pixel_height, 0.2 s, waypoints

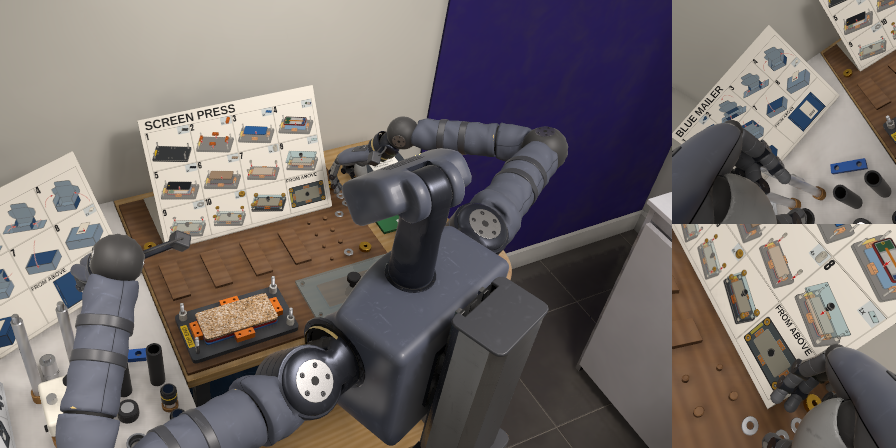R 115 1225 1425, -6 99 -11, -88 0 48, 26, tips 14 26 124, 24 67 125, 6 67 125, -10 40 66, -21 39 60. L -286 990 846, 0 100 0, 54 0 -84, 14, tips 15 -27 124, 15 -67 125, 6 -43 74, -10 -40 66, -21 -39 60. Base. Camera 1311, 5 68 73, 100 -7 0

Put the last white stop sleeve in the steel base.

R353176086500502500499t500500500r500501498l500500500 L115299321500501500500t500500500i500500500m500500500l501500500 B500500500
